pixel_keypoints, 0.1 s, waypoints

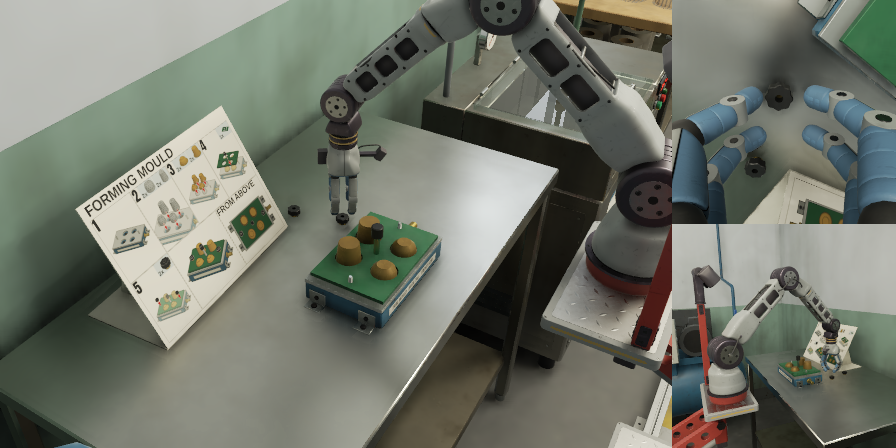R 14 -46 1605, -1 80 60, 6 60 -80, 31, tips 19 -24 147, 18 24 146, -18 23 147, -18 -24 146. Base. Camera 981, 0 -80 -60

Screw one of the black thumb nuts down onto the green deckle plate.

R506403508505464506506481509t500502500i500499500m500498500r500501500 B500501500
